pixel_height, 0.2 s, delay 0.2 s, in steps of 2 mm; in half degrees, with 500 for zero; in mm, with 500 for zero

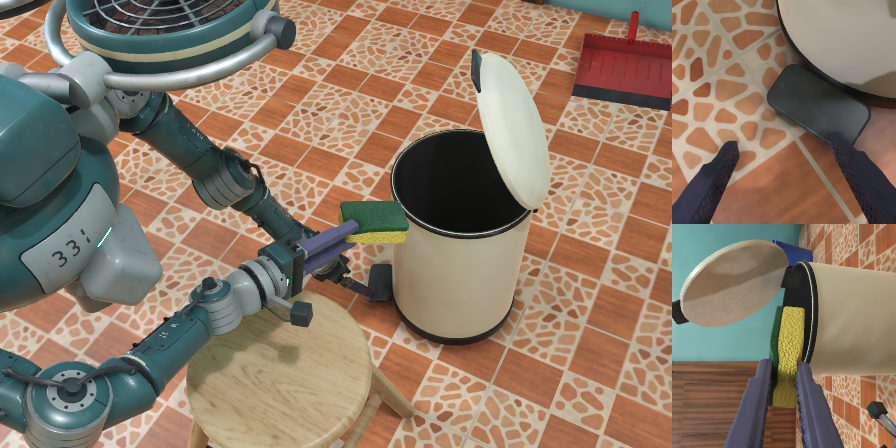R -38 764 612, 74 21 64, -16 98 -13, 20. L -43 1150 812, 39 87 30, 51 6 -86, 80. Camera 1183, -6 77 64, 100 7 0

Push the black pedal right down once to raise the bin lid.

R360225209499501505499 L353275017501500501500
